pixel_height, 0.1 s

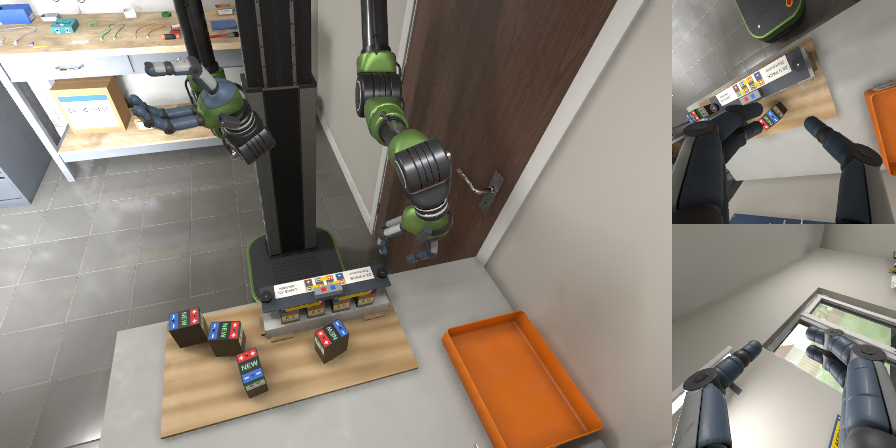R -256 241 476, -64 -49 -60, -59 81 -4, 48, tips 0 -34 145, 12 32 146, -12 32 146. L 161 581 466, -27 96 11, 92 29 -26, 45, tips 0 31 145, 12 -31 146, -12 -31 146. Base. Camera 901, 3 73 68, 100 -4 0

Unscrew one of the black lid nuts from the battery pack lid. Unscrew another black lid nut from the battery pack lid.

R175147589536467510501t500500500i500500500m500500500 L393249290496538490503t500502500i500499500m500499500 B500500500
